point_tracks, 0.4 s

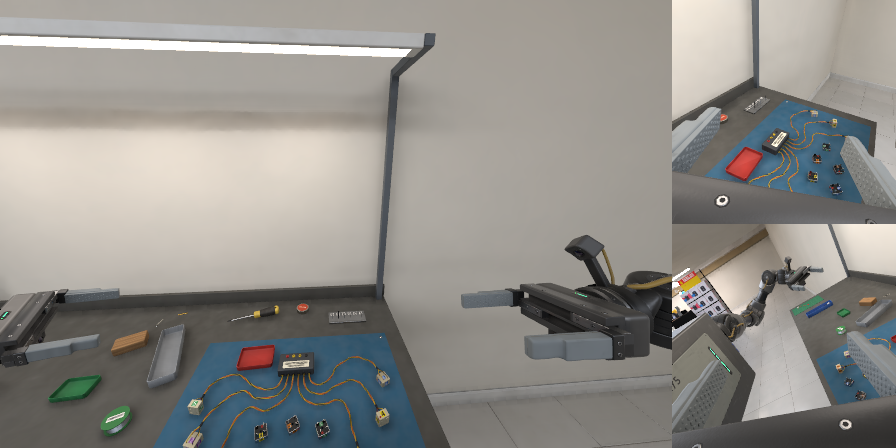R 209 122 289, -100 7 1, 1 -5 100, 110. L -436 170 416, 84 4 53, 47 42 -77, 110. Base. Camera 669, 0 -95 -32
0: (590.8, 311.9, 0.288)
1: (543.0, 348.6, 0.224)
2: (467.4, 298.6, 0.354)
10: (-6.7, 327.9, 0.352)
11: (87.0, 343.6, 0.366)
12: (111.1, 291.3, 0.467)
base: (0.000, 0.000, 0.000)

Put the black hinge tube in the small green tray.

0: (592.3, 312.3, 0.287)
1: (544.9, 349.2, 0.223)
2: (468.3, 298.9, 0.353)
10: (-7.1, 327.8, 0.351)
11: (86.9, 343.5, 0.365)
12: (111.0, 291.1, 0.466)
base: (0.044, -0.004, -0.197)
